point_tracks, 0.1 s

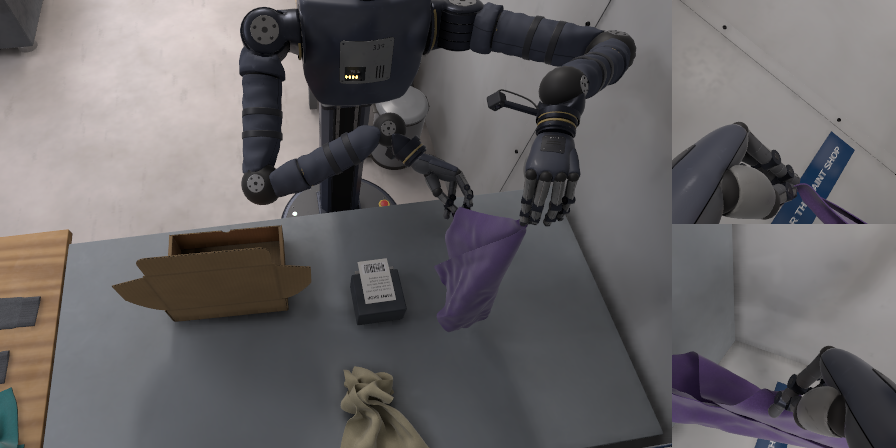R 243 -23 1052, 13 99 -9, 99 -12 6, 0, tips 10 64 116, 21 44 123, 4 72 127, -13 68 122, -28 83 110. L 314 -11 786, -5 93 36, 37 -32 87, 0, tips 15 -44 124, 22 -51 126, 6 -44 124, -13 -46 122, -28 -49 109. Base. Camera 1196, 3 -49 -87
0: (438.8, 158.6, 1.063)
1: (442.4, 213.0, 1.051)
2: (451.4, 211.9, 1.052)
3: (0.010, 0.064, 0.116)
4: (0.021, 0.044, 0.123)
5: (0.004, 0.072, 0.127)
6: (-0.013, 0.068, 0.122)
7: (-0.028, 0.083, 0.110)
10: (543.5, 142.9, 0.742)
11: (528.7, 214.4, 0.795)
12: (528.4, 218.2, 0.777)
13: (0.015, -0.044, 0.124)
14: (0.022, -0.051, 0.126)
15: (0.006, -0.044, 0.124)
16: (-0.013, -0.046, 0.122)
17: (-0.028, -0.049, 0.109)
base: (0.000, 0.000, 0.000)

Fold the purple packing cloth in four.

0: (433.8, 148.2, 1.048)
1: (437.6, 203.7, 1.046)
2: (446.7, 202.4, 1.047)
3: (0.020, 0.079, 0.107)
4: (0.019, 0.032, 0.117)
5: (0.004, 0.065, 0.125)
10: (543.1, 146.4, 0.742)
11: (526.9, 217.2, 0.795)
12: (525.6, 221.0, 0.779)
13: (0.019, -0.076, 0.106)
14: (0.019, -0.030, 0.116)
15: (0.005, -0.037, 0.120)
